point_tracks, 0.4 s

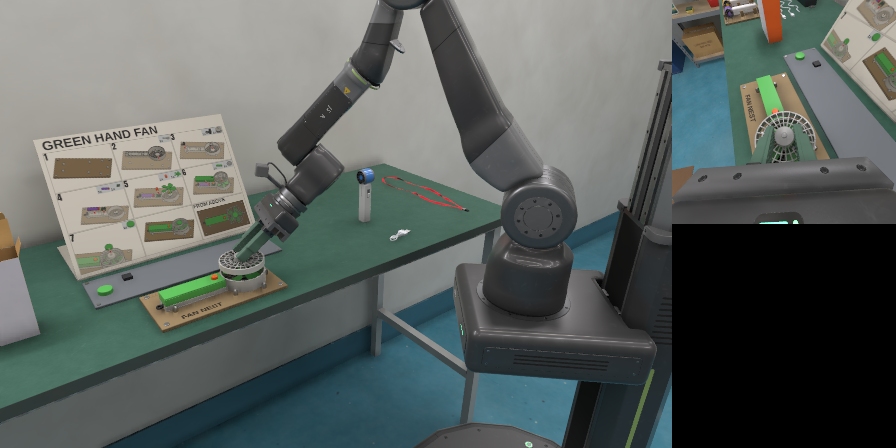R -186 54 1000, -70 72 2, -37 -38 85, 26. Base. Camera 1335, 0 -91 -41
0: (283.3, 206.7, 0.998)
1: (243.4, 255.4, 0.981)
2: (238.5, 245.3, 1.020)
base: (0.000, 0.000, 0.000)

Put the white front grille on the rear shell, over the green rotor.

0: (282.4, 206.8, 0.998)
1: (241.6, 252.8, 0.992)
2: (239.5, 248.5, 1.009)
